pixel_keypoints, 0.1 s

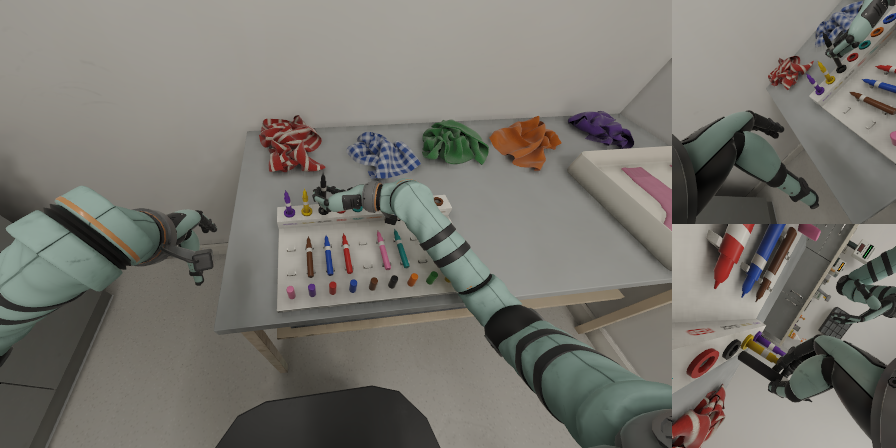R -28 -78 601, -51 -45 73, -85 40 -34, 8, tips 13 29 105, 20 51 106, 6 50 106. L -217 46 420, -2 62 78, 13 78 -61, 81, tips 13 10 103, 18 -89 104, 3 -90 105. Base. Camera 540, 2 -62 -79

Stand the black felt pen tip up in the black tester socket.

R515483505491448501483453506t501512496i499495498m499493497 L333465500 B500500500
